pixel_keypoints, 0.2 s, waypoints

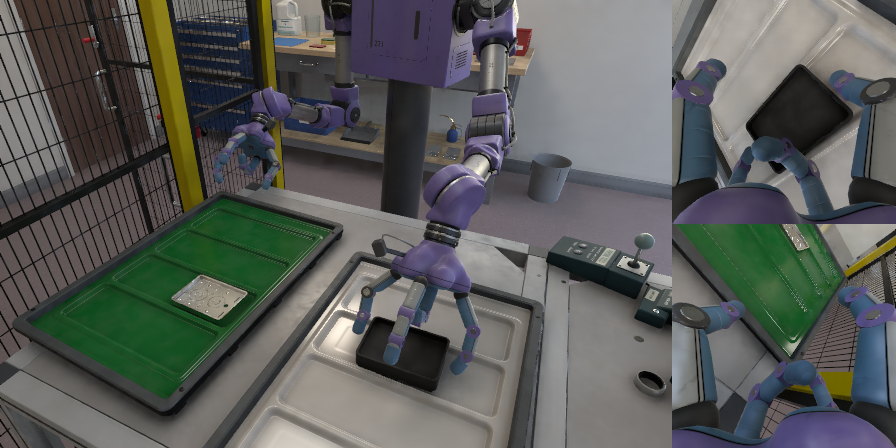R -271 -123 1219, -24 89 -38, -96 -16 24, 118, tips 0 -82 179, 105 0 179, 0 55 179, 26 0 113. L 125 206 745, -29 96 -2, -88 -26 41, 156, tips 0 93 179, 110 0 179, 0 -83 179, 26 0 113. Camera 1464, 0 -85 -53

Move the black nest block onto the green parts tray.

R416380500424438501382428499t500500500i500500500m500500500r500500500 L592583505524655506623713504t500501500i500500500m500500500r500500500
